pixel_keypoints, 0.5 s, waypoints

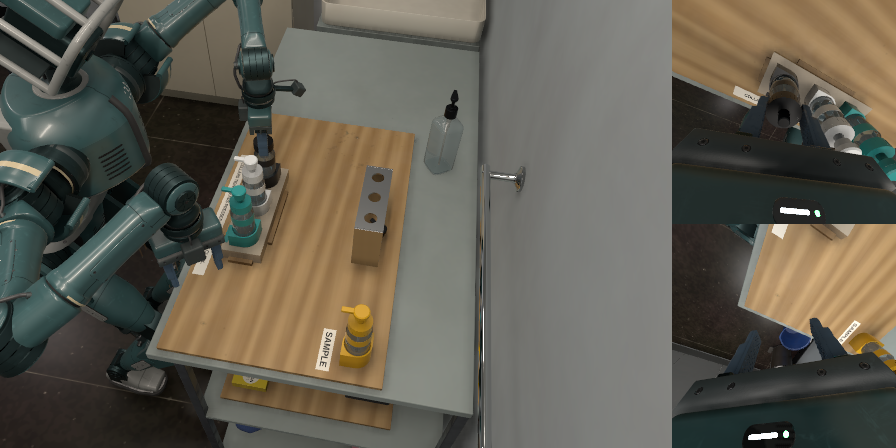R -245 81 954, -3 63 77, 87 -36 33, 69. L -164 -184 1232, -3 63 78, 8 78 -62, 44. Base. Camera 1004, 3 -63 -78

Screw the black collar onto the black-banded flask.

R346487481337568484380540483 L422303487426388481427349494 B500500500
